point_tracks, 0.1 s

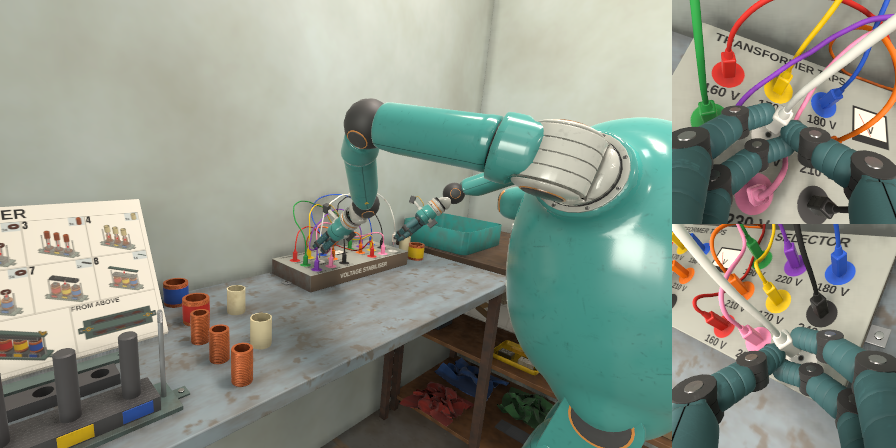R 214 42 1316, -77 62 16, 28 11 95, 0, tips 0 -8 144, 12 12 147, -12 -1 142. L -37 68 1156, -49 51 71, 61 -37 70, 0, tips 0 6 143, 12 -14 147, -12 1 143. Base. Camera 411, 5 -98 -21
0: (425.3, 213.5, 1.297)
1: (396.7, 234.9, 1.306)
2: (397.5, 235.3, 1.325)
3: (0.000, -0.008, 0.144)
4: (0.012, 0.012, 0.147)
5: (-0.012, -0.001, 0.142)
10: (342.7, 225.5, 1.071)
11: (324.8, 244.1, 1.163)
12: (320.6, 246.8, 1.149)
13: (0.000, 0.006, 0.143)
14: (0.012, -0.014, 0.147)
15: (-0.012, 0.001, 0.143)
base: (0.000, 0.000, 0.000)

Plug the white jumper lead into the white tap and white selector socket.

0: (425.0, 216.5, 1.298)
1: (396.5, 237.8, 1.308)
2: (397.3, 238.2, 1.327)
3: (0.000, 0.004, 0.139)
4: (0.012, -0.008, 0.138)
5: (-0.012, -0.005, 0.140)
10: (342.6, 228.6, 1.073)
11: (324.7, 247.0, 1.164)
12: (320.5, 249.7, 1.151)
13: (0.000, -0.005, 0.137)
14: (0.012, 0.002, 0.141)
15: (-0.012, 0.007, 0.140)
